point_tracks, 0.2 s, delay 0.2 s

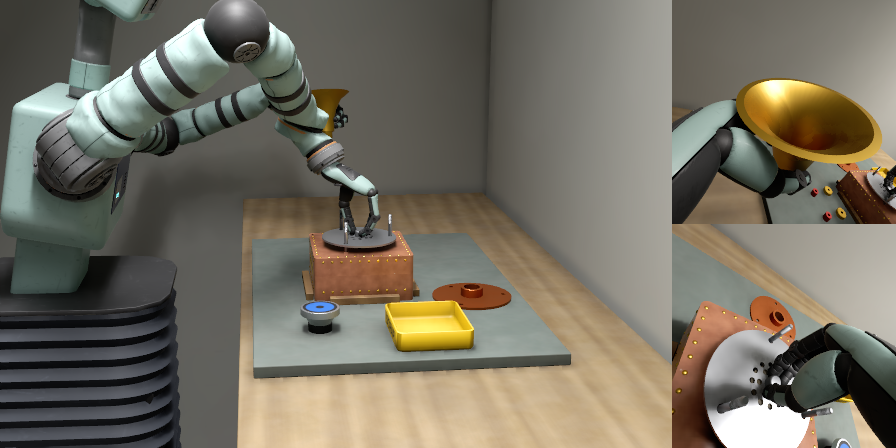R 38 8 1600, 1 97 24, 90 10 -42, 7, tips 13 29 104, 20 49 106, 6 49 105. L -20 -211 1979, 9 53 -84, -100 3 -8, 28, tips 13 -19 104, 20 -58 105, 5 -59 105. Base. Camera 1363, -1 -97 -25
0: (357.5, 157.1, 1.571)
1: (350.2, 227.2, 1.606)
2: (364.9, 228.8, 1.595)
3: (0.013, 0.029, 0.104)
4: (0.020, 0.049, 0.106)
5: (0.006, 0.049, 0.105)
10: (320.7, 96.3, 2.081)
11: (313.6, 121.0, 1.977)
12: (336.6, 120.5, 1.981)
13: (0.013, -0.019, 0.104)
14: (0.020, -0.058, 0.105)
15: (0.005, -0.059, 0.105)
base: (0.000, 0.000, 0.000)

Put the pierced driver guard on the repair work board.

0: (357.1, 141.7, 1.565)
1: (351.7, 212.6, 1.598)
2: (362.7, 213.7, 1.590)
3: (0.014, 0.036, 0.103)
4: (0.019, 0.046, 0.104)
5: (0.005, 0.046, 0.104)
10: (320.7, 96.0, 2.080)
11: (317.1, 120.8, 1.978)
12: (333.0, 120.4, 1.981)
13: (0.015, -0.031, 0.101)
14: (0.020, -0.053, 0.104)
15: (0.006, -0.052, 0.102)
